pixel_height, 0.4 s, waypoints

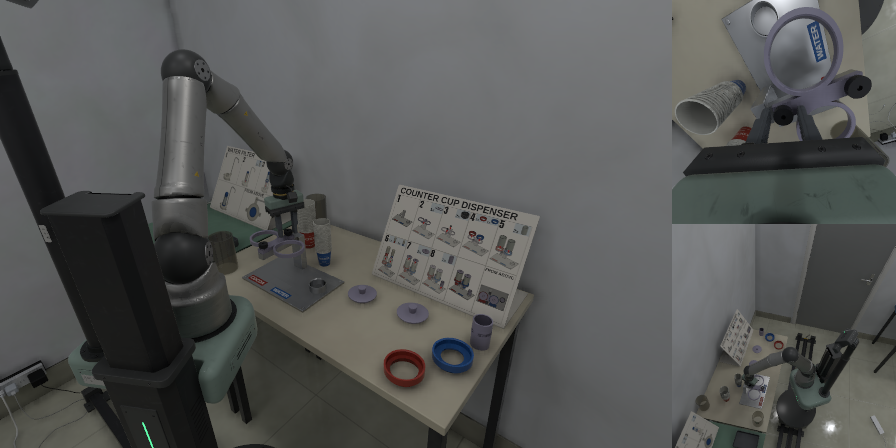R -179 542 1084, 0 100 0, -86 0 -51, 38. Base. Camera 700, -2 44 90, 100 5 0

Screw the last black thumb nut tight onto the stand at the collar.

R287230157500418500500 B500500500
